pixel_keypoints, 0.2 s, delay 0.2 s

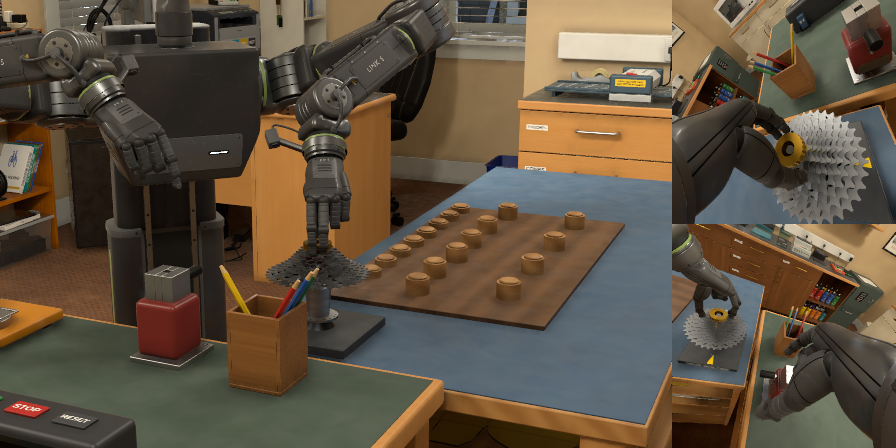R -244 -65 1446, 22 87 45, 70 18 -70, 48, tips 12 -2 105, 12 80 105, 5 37 62, -8 34 55, -18 32 50. L -27 23 1508, 0 96 28, -4 -28 96, 49, tips 13 -9 105, 20 -70 106, 5 -70 106, -9 -34 52, -18 -33 48. Base. Camera 557, -1 -97 -26

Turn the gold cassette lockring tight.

R296307500t500500500i500499500m500500500r500500500l500500499 L480398499463516487500526508t500500500i500500500m500500500r500500502l500500501 B500500500
